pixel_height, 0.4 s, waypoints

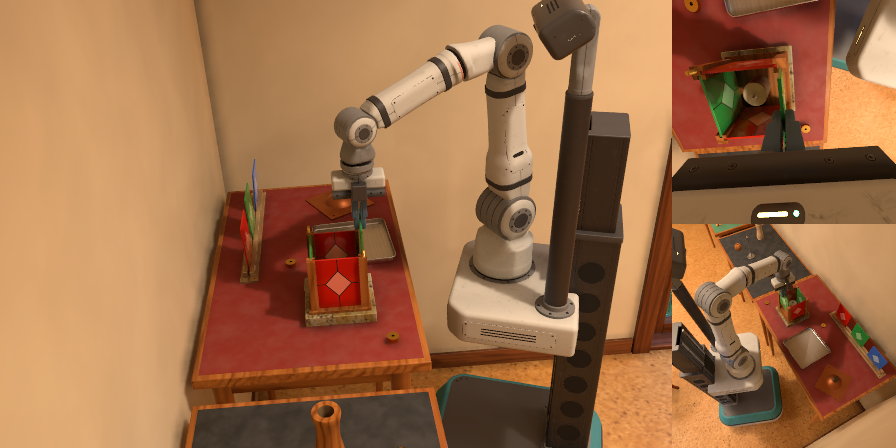R 1 781 1323, -1 100 0, 100 1 4, 3. Base. Camera 997, -3 51 86, 100 6 0

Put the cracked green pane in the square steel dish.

R357186302499501499497
